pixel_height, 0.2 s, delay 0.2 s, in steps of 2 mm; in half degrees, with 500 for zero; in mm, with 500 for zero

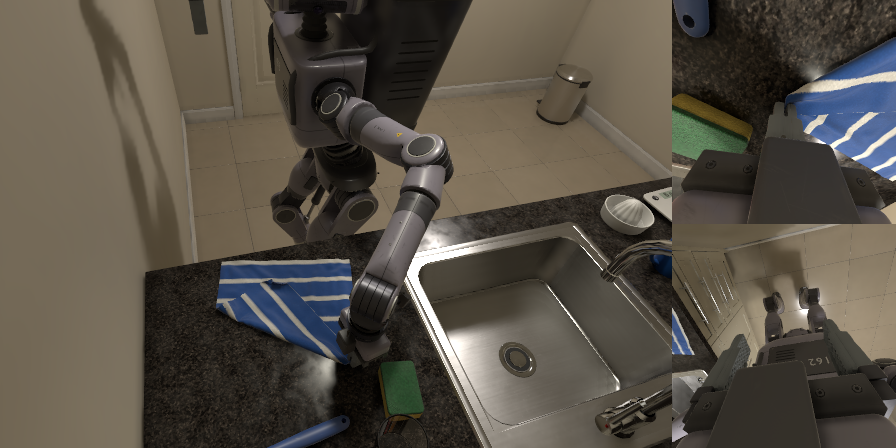R -288 402 985, 0 100 0, -29 0 96, 94. L 95 753 340, -2 100 -1, -46 0 89, 3. Camera 1677, 5 74 67, 100 -7 0

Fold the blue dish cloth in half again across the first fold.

R198018637 L355351467501505499501
